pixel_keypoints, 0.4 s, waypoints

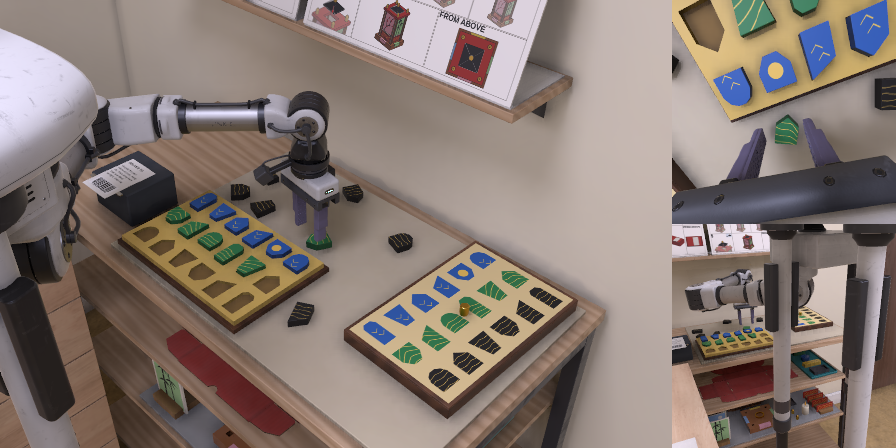R -46 3 1414, -1 80 60, -61 -48 63, 48. Base. Camera 1722, 1 -79 -61

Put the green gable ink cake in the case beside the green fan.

R482419511490517508477486513 B500500500
